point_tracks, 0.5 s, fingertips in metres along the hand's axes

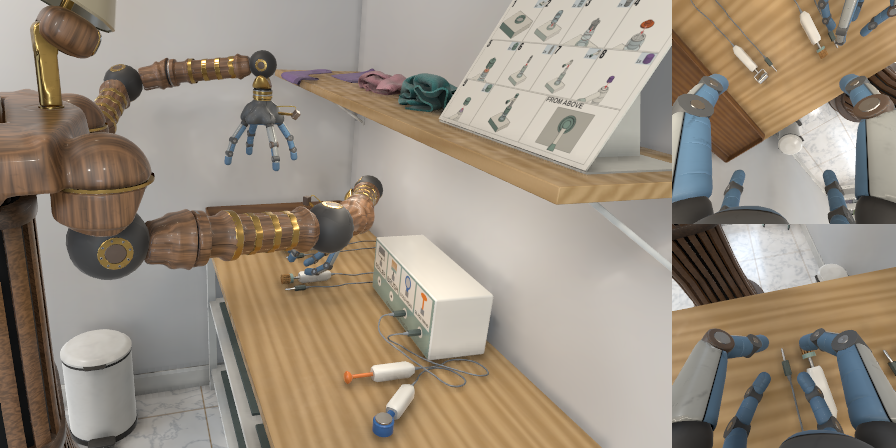R -101 102 1641, -68 70 20, 45 20 87, 66, tips 0 -43 179, 43 0 179, 0 43 179, -43 0 178. L -232 -209 1769, -5 94 33, 49 32 -81, 195, tips 0 110 179, 110 0 179, 0 -110 179, -110 0 179. Base. Camera 1559, 5 -94 -34
0: (328.3, 229.2, 1.617)
1: (292.5, 255.9, 1.603)
2: (307.5, 260.2, 1.678)
3 thumb: (0.000, -0.043, 0.179)
4 index: (0.043, 0.000, 0.179)
5 middle: (0.000, 0.043, 0.179)
6 ring: (-0.043, 0.000, 0.178)
10: (261.4, 118.2, 1.729)
11: (274.7, 164.5, 1.681)
12: (248.5, 149.3, 1.856)
13 thumb: (0.000, 0.110, 0.179)
14 index: (0.110, 0.000, 0.179)
15 middle: (0.000, -0.110, 0.179)
16 ring: (-0.110, 0.000, 0.179)
base: (0.000, 0.000, 0.000)

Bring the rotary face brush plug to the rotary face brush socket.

0: (327.7, 230.4, 1.623)
1: (292.8, 257.8, 1.604)
2: (306.7, 261.7, 1.681)
3 thumb: (0.000, -0.044, 0.179)
6 ring: (-0.044, 0.000, 0.179)
10: (261.5, 118.1, 1.728)
11: (274.8, 164.5, 1.681)
12: (248.6, 149.2, 1.856)
